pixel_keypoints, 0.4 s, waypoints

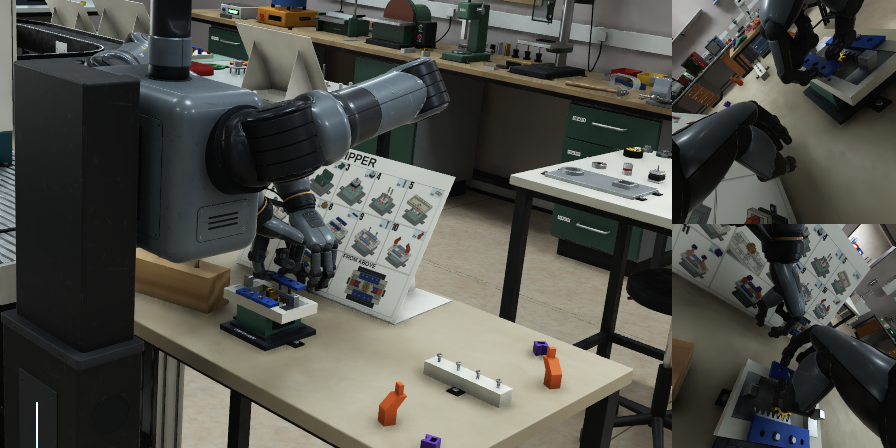R -106 99 1853, -5 96 27, 81 -12 57, 8, tips 17 29 108, 25 61 109, 6 45 64, -13 42 57. L -54 110 1972, -8 95 30, -66 -28 70, 19, tips 17 -29 123, 25 -64 125, 6 -64 125, -13 -41 67. Base. Camera 734, 8 -95 -29

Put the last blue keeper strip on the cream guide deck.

R443486502436583501445580499t503516493i499484491m500500500r500500500 L476495500464578501478589499t500500500i500499500m500500500r500500500 B500500500
